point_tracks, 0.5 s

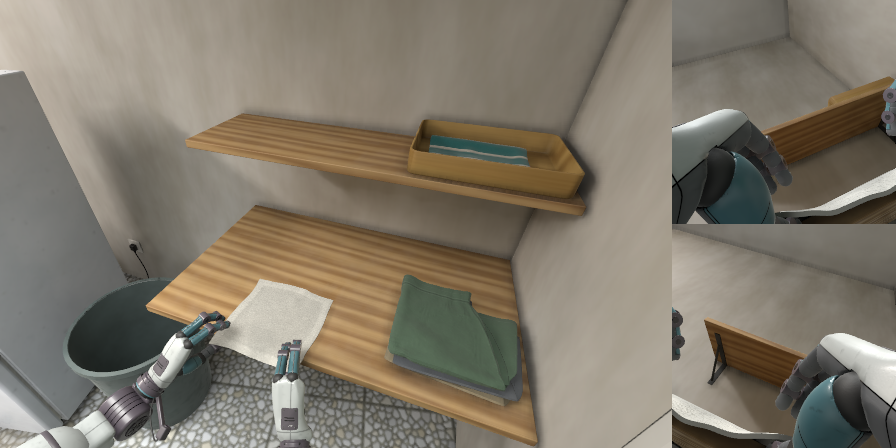R -107 322 760, -2 -38 93, 1 -93 -38, 37, tips 21 29 153, 30 86 154, 6 87 154. L -295 279 814, 64 -23 73, -18 88 43, 36, tips 22 -30 153, 30 -86 154, 6 -87 154. Base. Camera 1504, 2 -82 -57
0: (283.9, 402.1, 0.649)
1: (290.9, 365.9, 0.770)
2: (289.9, 347.8, 0.749)
3: (0.021, 0.029, 0.153)
4: (0.030, 0.086, 0.154)
5: (0.006, 0.087, 0.154)
10: (172.8, 357.0, 0.726)
11: (219.9, 339.6, 0.826)
12: (220.3, 323.5, 0.802)
13: (0.022, -0.030, 0.153)
14: (0.030, -0.086, 0.154)
15: (0.006, -0.087, 0.154)
base: (0.000, 0.000, 0.000)

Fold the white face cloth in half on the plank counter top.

0: (284.5, 403.7, 0.650)
1: (291.1, 365.5, 0.769)
2: (290.4, 352.1, 0.754)
3: (0.021, 0.036, 0.153)
4: (0.030, 0.078, 0.154)
5: (0.006, 0.078, 0.154)
10: (172.9, 358.6, 0.728)
11: (219.9, 339.4, 0.826)
12: (220.3, 327.2, 0.807)
13: (0.022, -0.035, 0.153)
14: (0.030, -0.077, 0.155)
15: (0.006, -0.078, 0.155)
